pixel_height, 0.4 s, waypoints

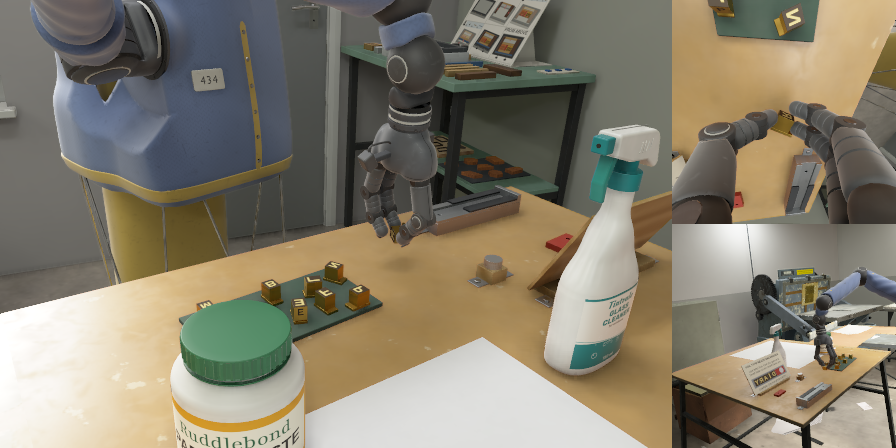R 104 386 849, -2 98 17, -58 -15 80, 15, tips 0 -20 177, 15 16 177, -15 19 178. Base. Camera 456, 1 41 91, 100 -2 0

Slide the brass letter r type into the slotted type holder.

R394227072504592519498t500501500i500501500m500498499 B500500500
